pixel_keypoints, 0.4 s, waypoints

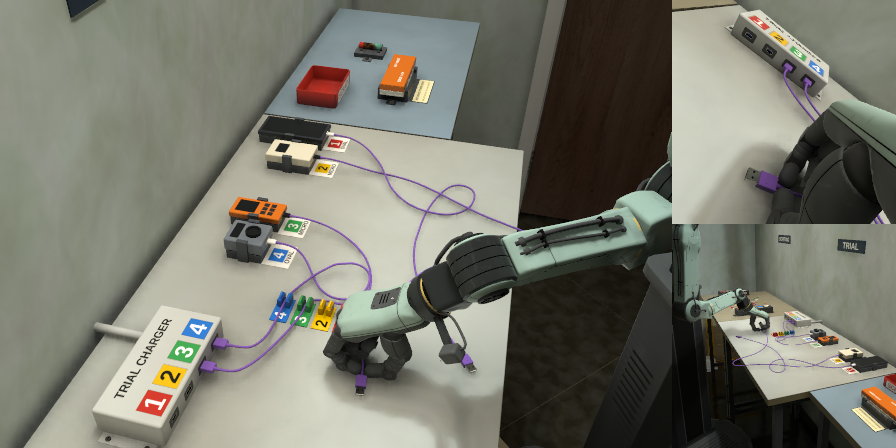R 38 215 968, -8 77 63, -96 -23 17, 0, tips 22 43 129, 25 66 131, 8 52 90, -13 48 80. Base. Camera 1620, 1 -78 -62

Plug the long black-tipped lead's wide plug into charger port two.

R534636501t501506498i501494497m500499496r500500496 B500500500
